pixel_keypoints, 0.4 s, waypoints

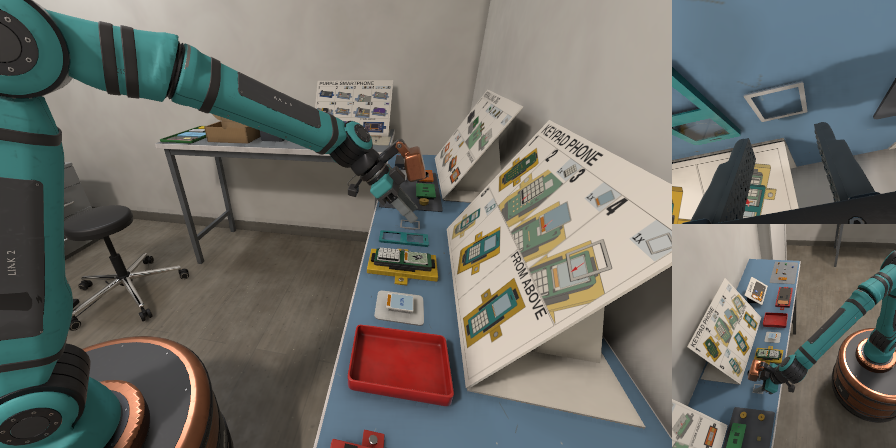R 187 -30 753, 69 69 21, 22 -48 85, 48. Camera 380, -2 -88 -48

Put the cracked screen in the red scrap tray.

R539452273
